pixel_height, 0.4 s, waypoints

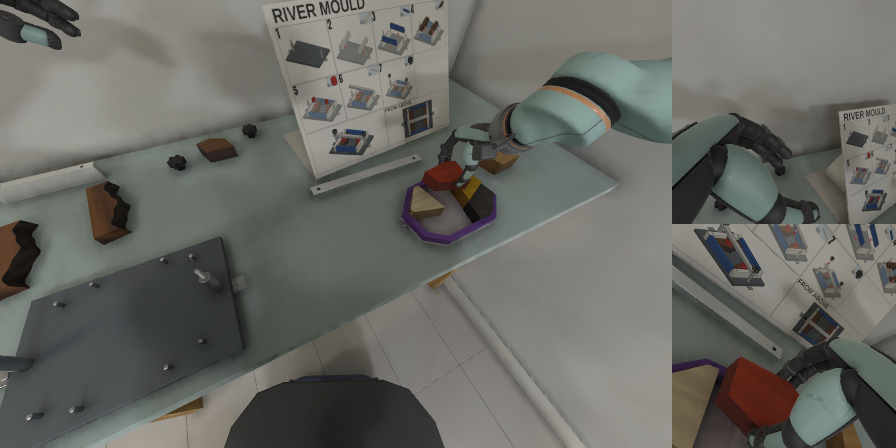R 223 297 332, 0 100 0, -18 0 98, 48, tips 13 9 105, 18 68 105, 3 71 105. L -251 66 259, 76 58 30, 36 0 -93, 45, tips 13 -10 104, 17 -68 105, 3 -69 105. Base. Camera 367, 0 82 57, 100 -1 0

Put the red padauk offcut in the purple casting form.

R448172062500499501485t501518498i499489498m500492499 L050023301500500500499t500500500i500500500m500500500 B500500500
